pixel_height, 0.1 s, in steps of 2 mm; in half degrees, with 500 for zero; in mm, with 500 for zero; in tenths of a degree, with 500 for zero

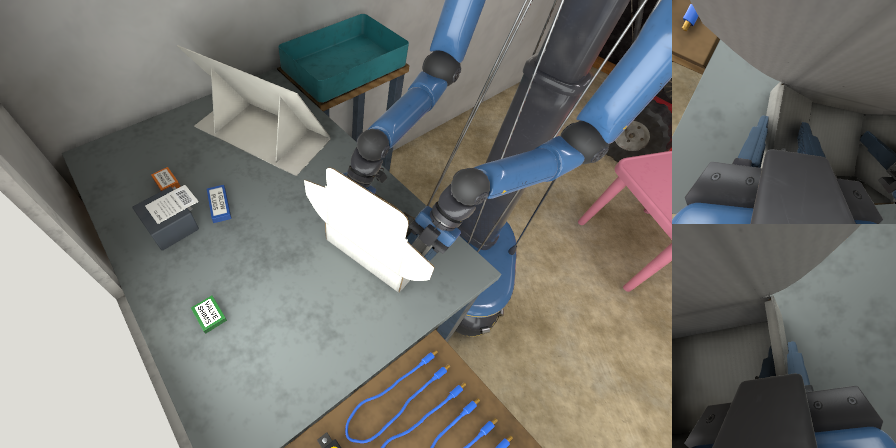R 13 843 618, -33 87 -37, -75 0 66, 14. L 177 798 478, -42 88 -22, -74 -19 64, 44. Base. Camera 1720, 0 81 59, 100 0 0

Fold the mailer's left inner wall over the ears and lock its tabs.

R341222436497499501495 L409260452491500492490 B500500500
